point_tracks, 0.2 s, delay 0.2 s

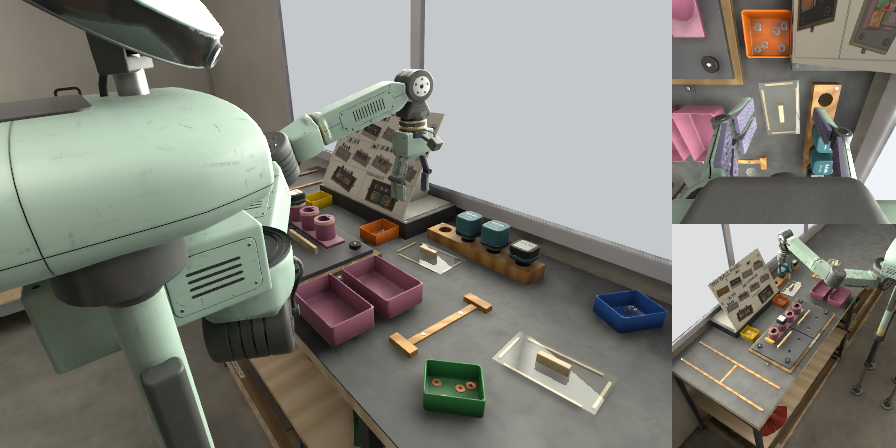R 188 -86 994, 7 91 42, 83 -28 47, 74. Base. Camera 514, -7 -91 -42
0: (411.6, 140.3, 0.944)
1: (396.6, 193.1, 0.971)
2: (424.9, 183.9, 1.016)
base: (0.000, 0.000, 0.000)

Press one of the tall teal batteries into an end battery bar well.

0: (458.3, 145.5, 0.922)
1: (441.9, 199.3, 0.950)
2: (468.8, 189.6, 0.995)
